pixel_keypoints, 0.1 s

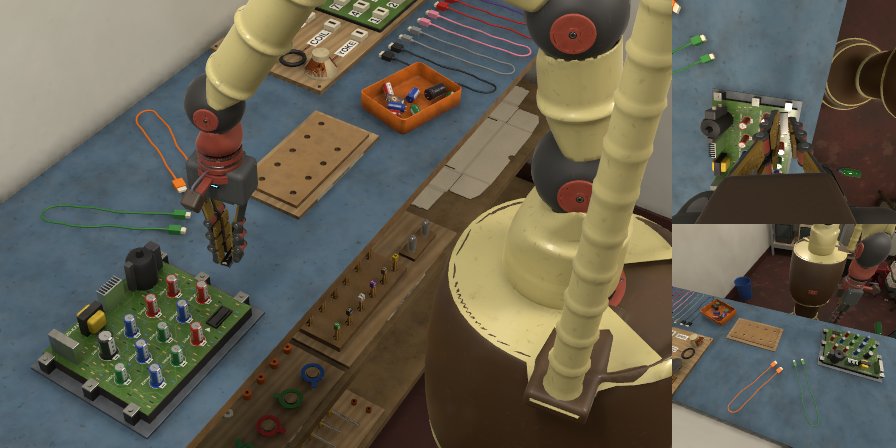R -163 36 1497, 0 71 70, 93 27 -27, 13. Camera 1961, 1 -73 -69

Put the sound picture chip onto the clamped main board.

R376487489376569489387576490
